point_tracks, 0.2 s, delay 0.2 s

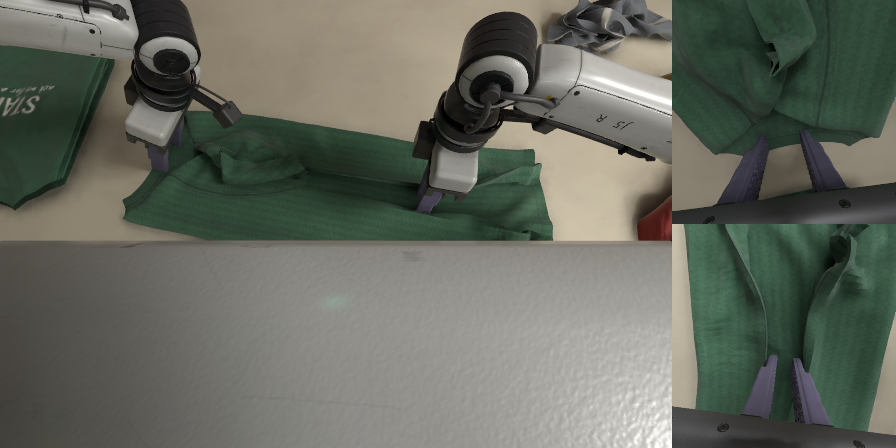R 143 -40 528, 0 41 91, -21 89 -40, 20. L -292 -125 563, -43 28 85, -20 89 -40, 44. Base. Head 0 66. Camera 1300, 0 -41 -91
0: (446.4, 154.1, 0.419)
1: (424.5, 187.9, 0.536)
2: (422.0, 209.2, 0.520)
10: (164.9, 110.5, 0.461)
11: (157.9, 166.1, 0.550)
12: (173.2, 136.1, 0.576)
base: (0.000, 0.000, 0.000)
head: (0.000, 1.150)

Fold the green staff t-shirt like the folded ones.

0: (444.4, 172.9, 0.411)
1: (424.4, 204.0, 0.528)
2: (418.1, 225.1, 0.512)
10: (177.8, 95.8, 0.477)
11: (169.0, 147.9, 0.570)
12: (188.6, 120.9, 0.595)
